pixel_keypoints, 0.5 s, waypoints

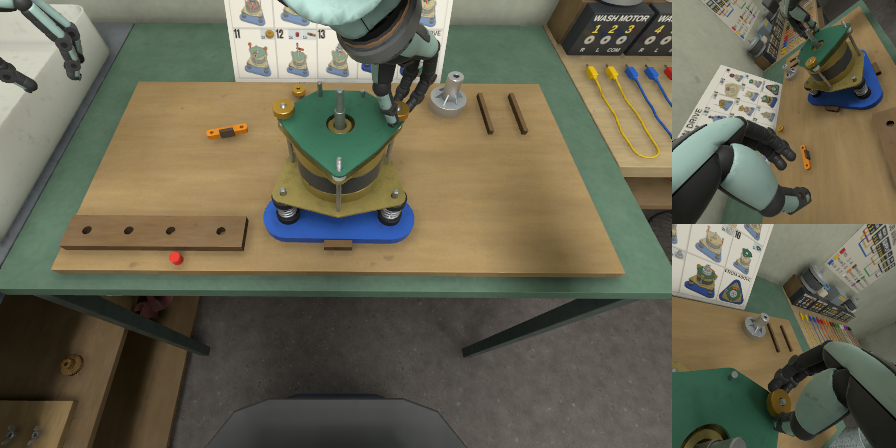R 68 -136 369, 0 49 87, 82 -50 28, 15, tips -1 25 102, 21 49 104, 7 56 106. L -298 -156 332, 0 48 87, -83 49 -27, 29, tips 13 -18 104, 20 -59 105, 5 -60 105. Base. Head 0 46. Camera 1239, 0 -49 -87

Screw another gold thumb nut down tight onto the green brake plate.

R583148496542336491575310502t508491501i500510500m499506499 L110097496190285499236262495t500500500i500500500m500501500 B500500500
